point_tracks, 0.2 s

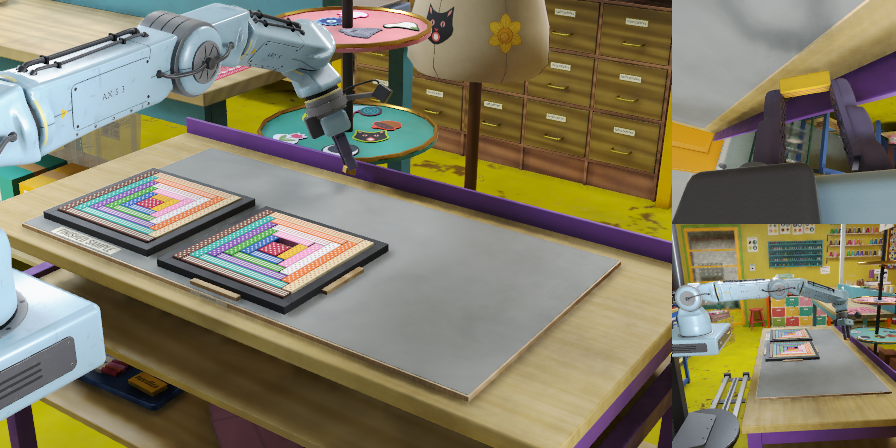R 23 -101 1646, 38 90 20, -14 -16 98, 32. Base. Camera 1352, -1 -91 -41
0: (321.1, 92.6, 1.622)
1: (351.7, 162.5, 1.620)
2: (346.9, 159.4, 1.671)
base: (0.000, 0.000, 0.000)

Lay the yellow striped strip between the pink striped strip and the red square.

0: (320.0, 86.9, 1.603)
1: (344.3, 158.7, 1.614)
2: (344.5, 157.0, 1.635)
